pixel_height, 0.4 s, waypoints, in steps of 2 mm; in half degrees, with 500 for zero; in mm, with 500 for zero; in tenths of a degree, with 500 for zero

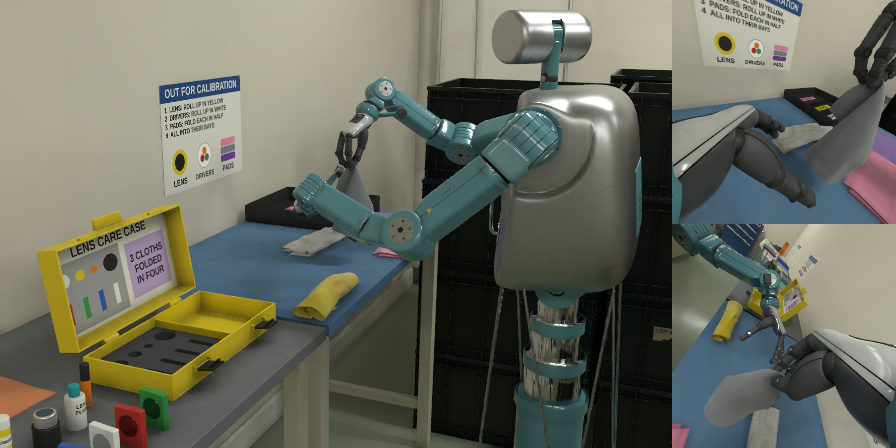R 44 384 2048, -7 99 -7, -71 -10 -69, 0, tips 17 42 123, 24 56 125, 4 54 124. L -25 499 1927, 51 62 59, 76 0 -65, 96, tips 15 9 124, 21 -103 125, 4 -103 125. Base. Camera 1462, 0 26 97, 100 -1 0

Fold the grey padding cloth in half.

R351163539500500500500t501523489i496482492m501494496 L327216478509506491500t500500500i500500500m500501500 B500500500
